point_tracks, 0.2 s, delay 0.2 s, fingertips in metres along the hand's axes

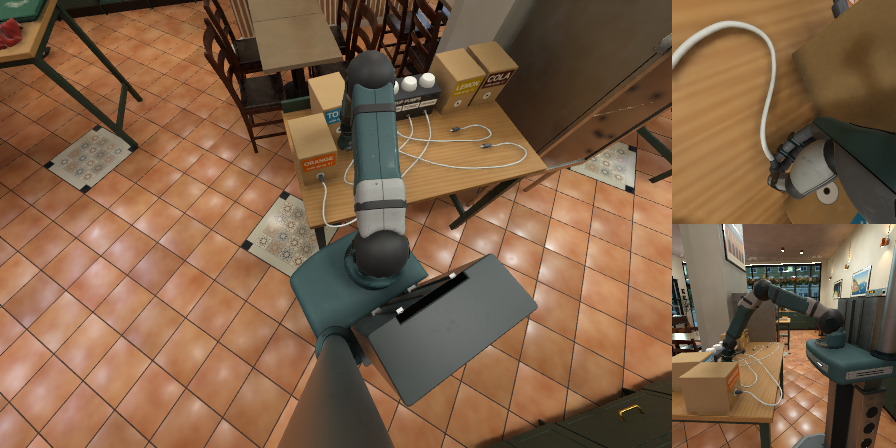R 82 -368 1026, 51 -21 83, -72 43 55, 12, tips 15 32 124, 24 59 125, 6 60 126. Base. Camera 1644, 0 -39 -92
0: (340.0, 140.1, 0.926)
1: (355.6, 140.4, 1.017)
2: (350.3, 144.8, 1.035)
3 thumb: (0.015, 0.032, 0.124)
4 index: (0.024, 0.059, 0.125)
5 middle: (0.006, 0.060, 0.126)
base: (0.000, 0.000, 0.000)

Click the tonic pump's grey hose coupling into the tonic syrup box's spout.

0: (339.1, 141.1, 0.926)
1: (351.2, 140.7, 1.025)
2: (348.4, 144.3, 1.035)
3 thumb: (0.014, 0.046, 0.120)
4 index: (0.023, 0.053, 0.123)
5 middle: (0.006, 0.053, 0.123)
